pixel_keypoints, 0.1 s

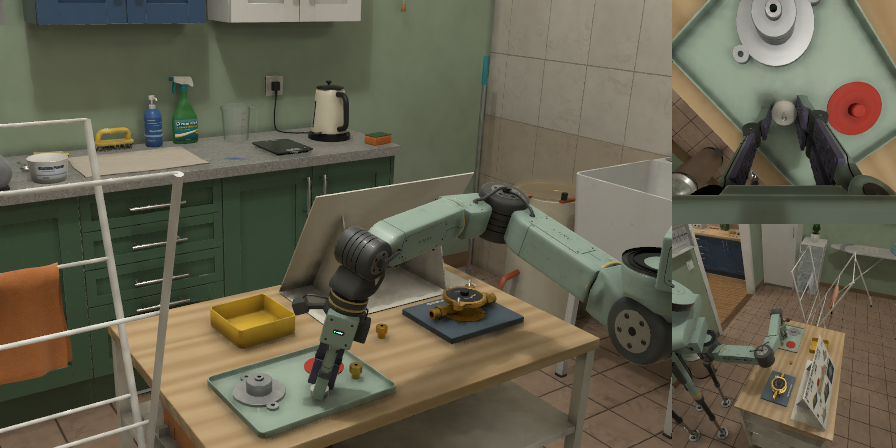R -25 268 1269, -28 90 33, 10 -31 94, 30. Base. Camera 681, 3 -95 -31

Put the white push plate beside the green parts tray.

R504643501483749497487721506 B500500500
